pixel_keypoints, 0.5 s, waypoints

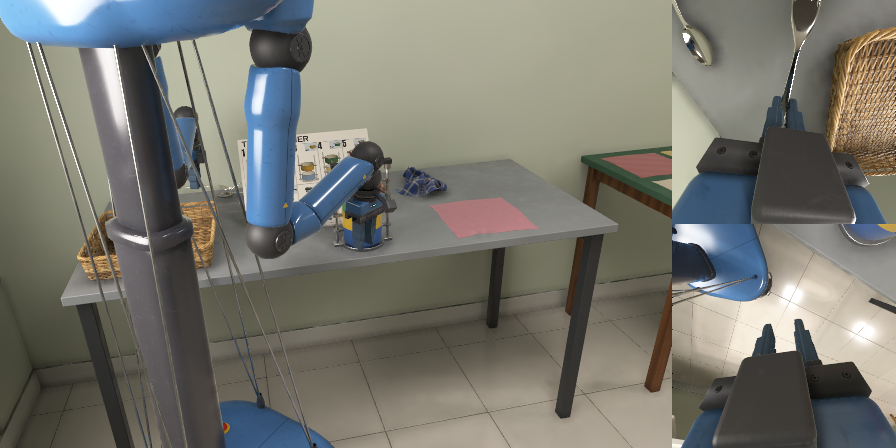R 69 43 1353, -2 89 46, 68 -33 66, 30. L -468 -133 1790, 3 91 42, -16 42 -90, 10. Base. Camera 715, -4 -91 -42

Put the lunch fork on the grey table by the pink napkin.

R495448527486515528499505529 L346394468350448472354445467 B500500500
